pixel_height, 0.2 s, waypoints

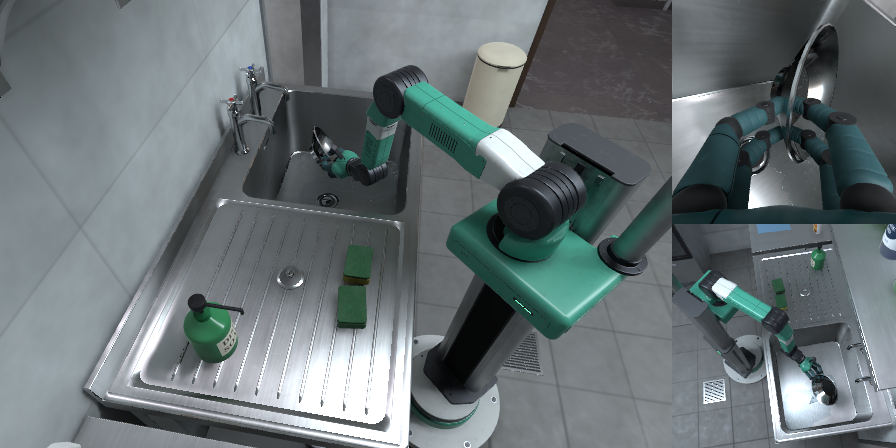R -14 941 1081, -51 48 71, 61 -39 69, 0, tips 19 -4 145, 18 9 146, -18 8 146, -18 -5 145. Camera 1139, 1 76 65, 100 -1 0

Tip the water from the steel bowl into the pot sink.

R328161197489510514501t500519489i500465476m500468479r500528483
